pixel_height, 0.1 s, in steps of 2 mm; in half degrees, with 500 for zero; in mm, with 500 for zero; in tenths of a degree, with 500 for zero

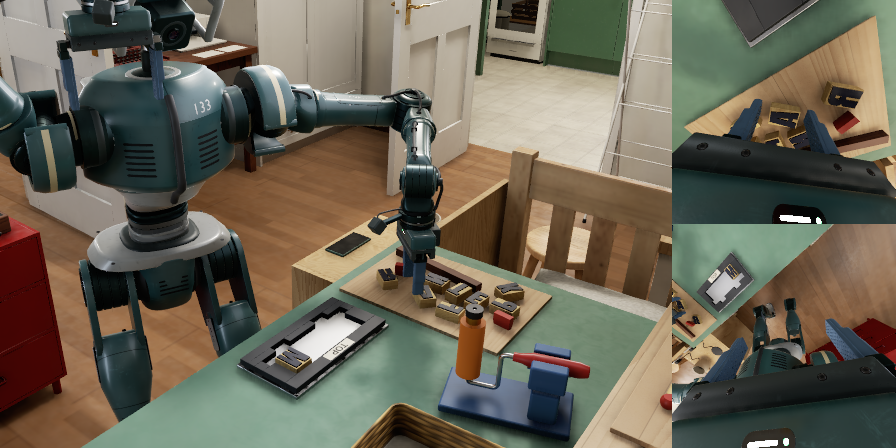R -316 299 1022, 0 100 0, -88 0 -47, 110. L 158 722 1219, 0 100 -1, -17 1 98, 60. Base. Camera 1627, 0 44 90, 100 -1 0

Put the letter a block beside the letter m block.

L412278453 B500500500
